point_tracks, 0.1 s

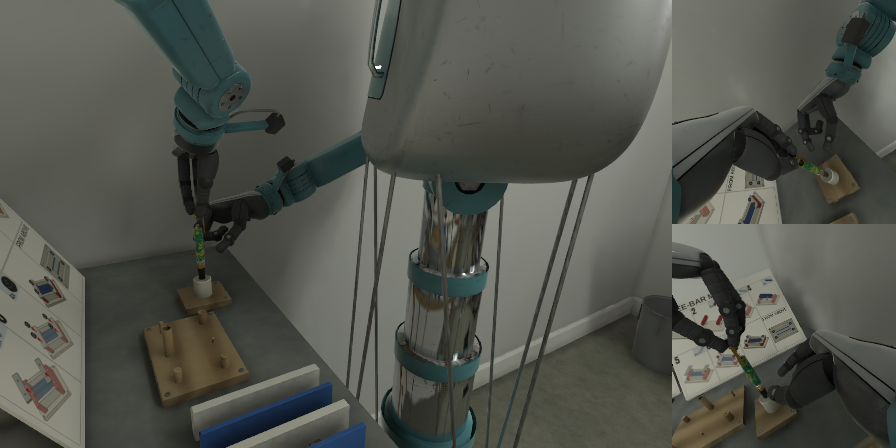R -213 36 708, -14 72 -68, -99 -8 12, 9, tips 15 30 124, 15 64 125, 7 43 74. L -214 -27 638, -11 93 35, 58 35 -74, 2, tips 15 -36 124, 24 -53 125, 7 -54 125. Base. Camera 1157, 3 -94 -33
0: (232.3, 196.4, 0.790)
1: (218.5, 244.5, 0.706)
2: (202.3, 243.1, 0.710)
3: (0.015, 0.030, 0.124)
4: (0.015, 0.064, 0.125)
5: (0.007, 0.043, 0.074)
10: (195.4, 126.4, 0.596)
11: (198.4, 207.6, 0.630)
12: (193.6, 203.1, 0.646)
13: (0.015, -0.036, 0.124)
14: (0.024, -0.053, 0.125)
15: (0.007, -0.054, 0.125)
base: (0.000, 0.000, 0.000)

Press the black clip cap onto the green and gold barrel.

0: (232.3, 196.4, 0.790)
1: (218.5, 244.5, 0.707)
2: (202.3, 243.0, 0.710)
3: (0.016, 0.030, 0.124)
10: (195.5, 135.6, 0.599)
11: (197.8, 215.7, 0.633)
12: (193.4, 211.3, 0.648)
13: (0.015, -0.048, 0.120)
14: (0.022, -0.047, 0.123)
15: (0.006, -0.046, 0.122)
